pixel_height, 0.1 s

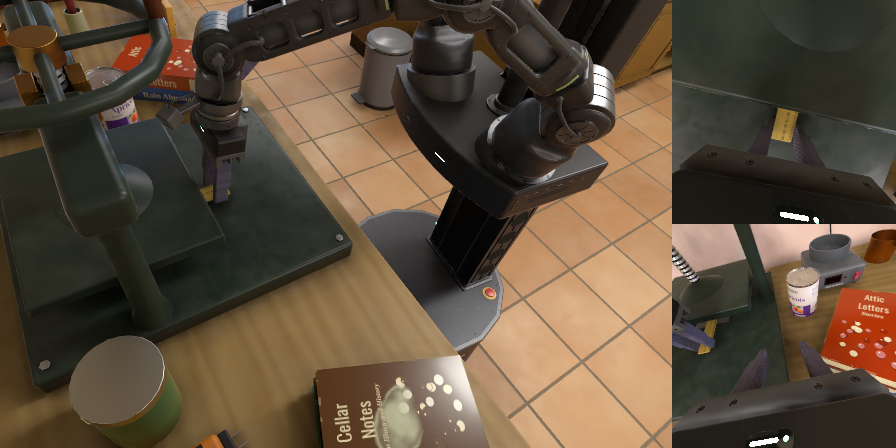R -175 517 777, -63 67 -39, -53 0 85, 54. L -153 581 535, -12 99 -7, -52 0 85, 33. Camera 637, 8 78 63, 99 -10 0

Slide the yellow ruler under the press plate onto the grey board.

R221074120 L215186055500500499529
